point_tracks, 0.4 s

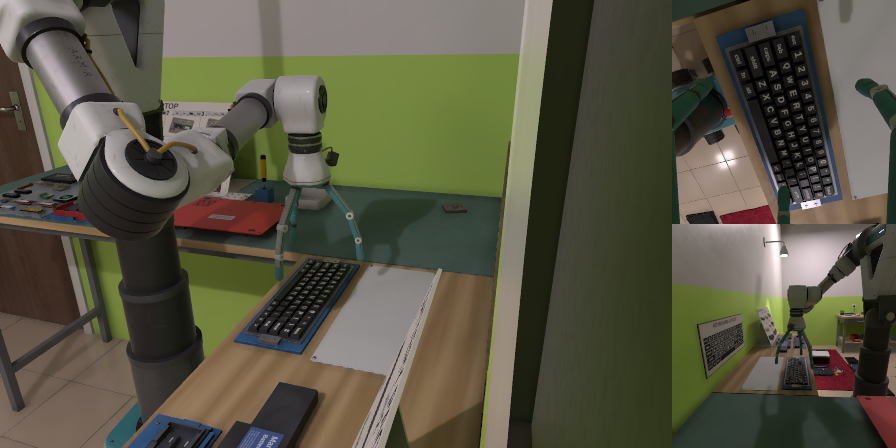R -47 59 952, 3 93 37, 43 32 -85, 172, tips 0 -94 200, 81 47 201, -79 45 201. Base. Camera 474, -3 -93 -37
0: (306.9, 194.0, 0.908)
1: (292.2, 236.7, 1.033)
2: (331.5, 274.4, 0.871)
3: (0.000, -0.094, 0.200)
4: (0.081, 0.047, 0.201)
5: (-0.079, 0.045, 0.201)
base: (0.000, 0.000, 0.000)

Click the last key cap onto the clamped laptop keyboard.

0: (305.2, 148.3, 0.879)
1: (289.8, 197.9, 1.005)
2: (330.7, 229.7, 0.840)
3: (0.000, -0.097, 0.199)
4: (0.083, 0.048, 0.200)
5: (-0.084, 0.048, 0.199)
